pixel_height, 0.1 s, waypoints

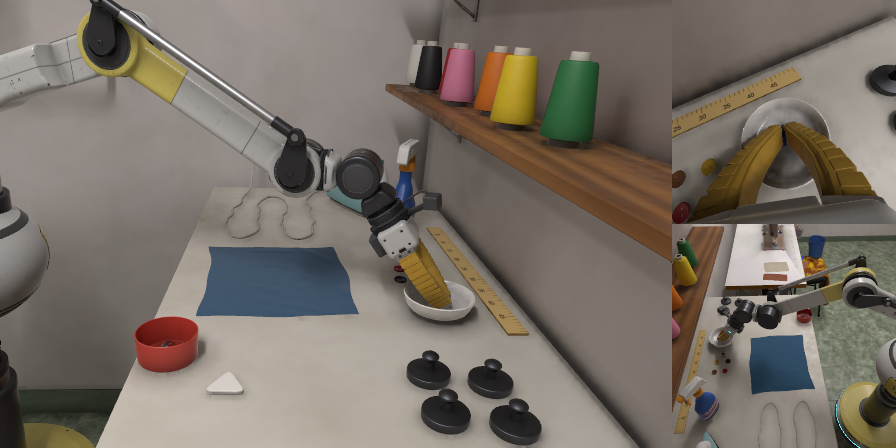R 205 417 831, 59 80 -10, -17 0 -99, 2. Camera 437, 2 33 94, 100 -6 0

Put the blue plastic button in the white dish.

R443301021500501500520
